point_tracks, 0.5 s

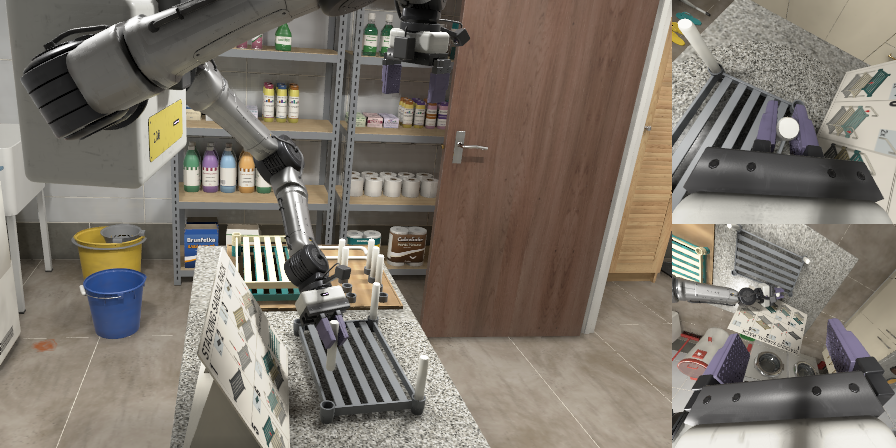R 139 -239 1068, -6 93 36, 69 30 -66, 94. L -1 230 1199, 36 80 -48, -87 10 -48, 18. Base. Camera 1567, 7 -94 -34
0: (419.8, 19.5, 1.025)
1: (388.4, 85.2, 1.106)
2: (437.8, 95.1, 1.031)
10: (313.9, 286.2, 1.256)
11: (326.0, 339.0, 1.190)
12: (342.5, 335.3, 1.208)
base: (0.000, 0.000, 0.000)

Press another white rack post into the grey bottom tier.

0: (419.7, 19.5, 1.025)
1: (388.4, 85.3, 1.106)
2: (437.7, 95.1, 1.031)
10: (313.9, 292.1, 1.230)
11: (330.1, 345.4, 1.168)
12: (338.9, 343.4, 1.178)
